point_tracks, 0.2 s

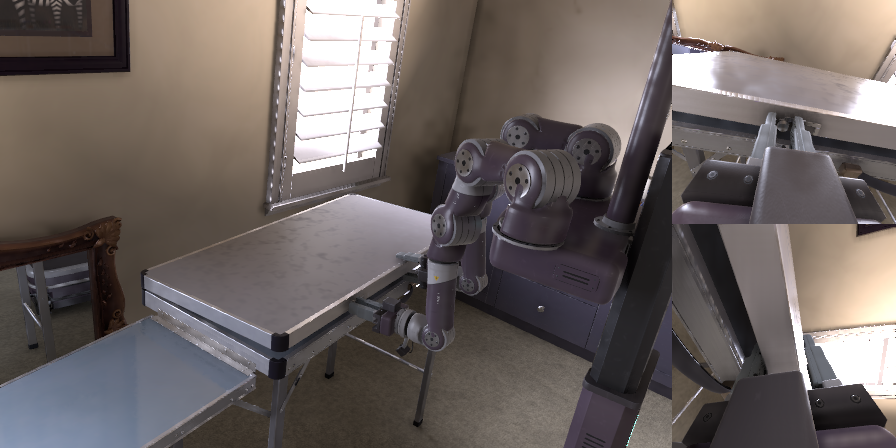R 192 120 1742, -81 -16 56, -2 -96 -29, 50. L 53 206 1498, -83 -23 51, 56 -26 79, 22. Base. Camera 1580, 11 -92 -37
0: (437.7, 272.4, 1.674)
1: (400.3, 275.1, 1.752)
2: (400.7, 252.8, 1.731)
10: (398.2, 319.7, 1.436)
11: (360.5, 301.8, 1.514)
12: (351.7, 307.9, 1.481)
base: (0.000, 0.000, 0.000)

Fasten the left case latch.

0: (437.8, 271.7, 1.673)
1: (400.4, 274.3, 1.750)
2: (400.7, 252.5, 1.731)
10: (398.0, 320.7, 1.437)
11: (360.4, 302.8, 1.515)
12: (351.5, 308.9, 1.482)
